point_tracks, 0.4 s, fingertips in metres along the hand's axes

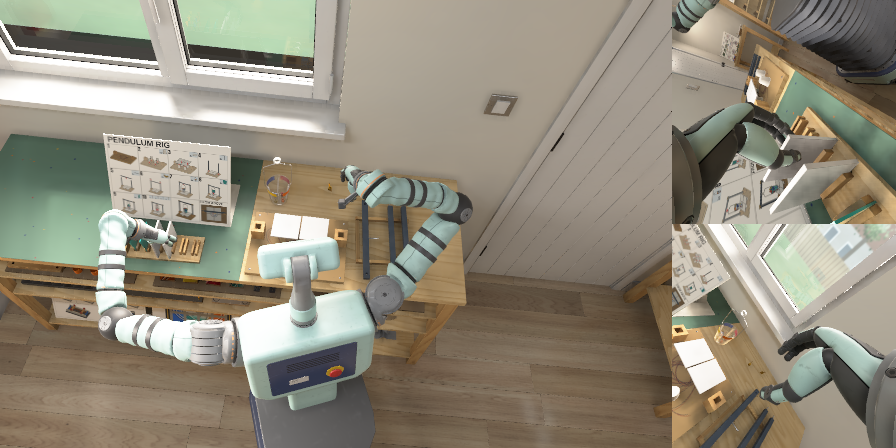R 36 -99 1318, -11 39 91, -26 -90 35, 50, tips 13 8 105, 20 70 105, 5 71 106. L -559 59 1561, -4 21 98, -100 -9 -3, 17, tips 13 -25 105, 20 -54 105, 5 -54 105. Base. Camera 1486, 7 -53 -84
0: (354.5, 165.5, 1.208)
1: (351.3, 198.5, 1.305)
2: (344.5, 176.4, 1.330)
3 thumb: (0.013, 0.008, 0.105)
4 index: (0.020, 0.070, 0.105)
5 middle: (0.005, 0.071, 0.106)
10: (152.3, 234.1, 1.444)
11: (158.7, 240.6, 1.561)
12: (170.0, 241.6, 1.562)
13 thumb: (0.013, -0.025, 0.105)
14 index: (0.020, -0.054, 0.105)
15 middle: (0.005, -0.054, 0.105)
base: (0.000, 0.000, 0.000)

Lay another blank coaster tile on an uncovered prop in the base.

3 thumb: (0.013, 0.007, 0.105)
10: (153.2, 234.6, 1.450)
11: (160.1, 241.0, 1.567)
12: (170.1, 241.9, 1.567)
13 thumb: (0.013, -0.029, 0.104)
14 index: (0.020, -0.052, 0.105)
15 middle: (0.005, -0.052, 0.105)
